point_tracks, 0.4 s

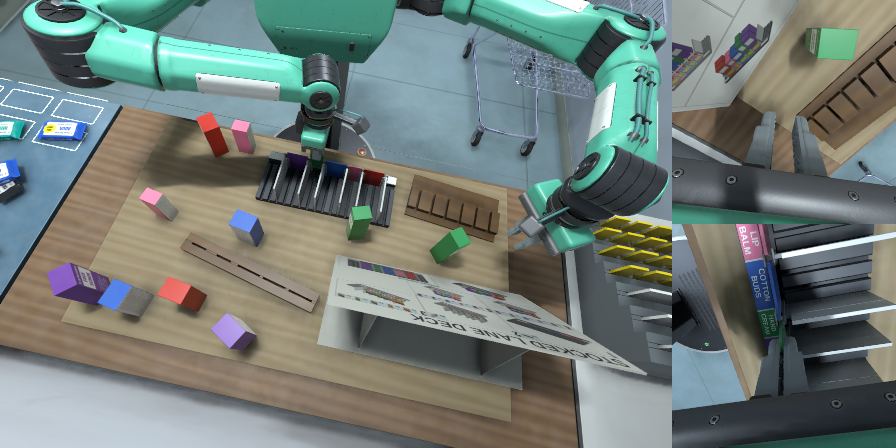R -45 -168 745, -8 39 92, -19 90 -40, 2. L 346 26 594, -7 39 92, -26 -89 36, 18. Base. Camera 728, 7 -39 -92
0: (317.3, 117.1, 0.635)
1: (317.0, 148.7, 0.749)
2: (315.0, 156.1, 0.741)
10: (564.8, 209.7, 0.484)
11: (513.2, 227.9, 0.601)
12: (522.7, 246.0, 0.587)
base: (0.000, 0.000, 0.000)

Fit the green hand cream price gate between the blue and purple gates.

0: (317.0, 127.3, 0.664)
1: (316.9, 156.8, 0.778)
2: (315.1, 163.4, 0.770)
10: (564.8, 209.7, 0.484)
11: (513.3, 227.9, 0.601)
12: (522.7, 246.0, 0.587)
